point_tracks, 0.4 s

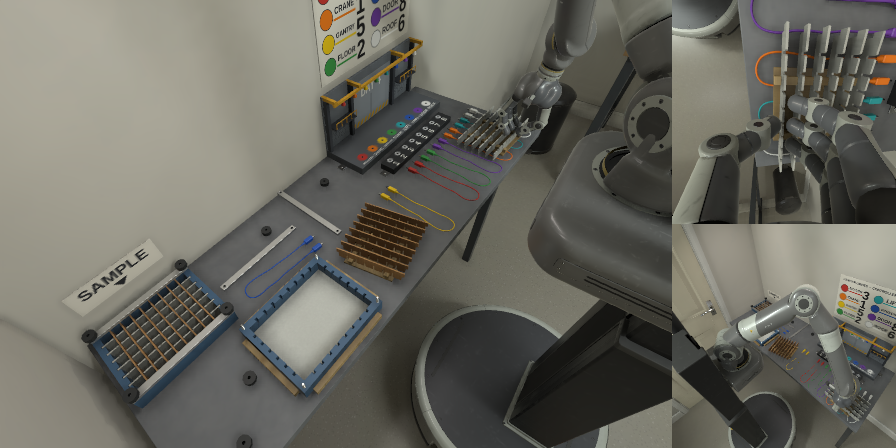R 550 -296 1087, -4 55 83, -73 -59 35, 6, tips 0 -16 176, 30 13 178, 0 13 178, -30 13 178. Base. Camera 1556, -7 -64 -77
0: (535.9, 91.9, 0.987)
1: (519.6, 127.8, 1.083)
2: (512.0, 123.6, 1.092)
3: (0.000, -0.016, 0.176)
4: (0.030, 0.013, 0.178)
5: (0.000, 0.013, 0.178)
6: (-0.030, 0.013, 0.178)
base: (0.000, 0.000, 0.000)

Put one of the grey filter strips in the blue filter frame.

0: (534.8, 94.1, 0.992)
1: (518.7, 129.5, 1.088)
2: (511.2, 125.4, 1.097)
3: (0.000, -0.015, 0.175)
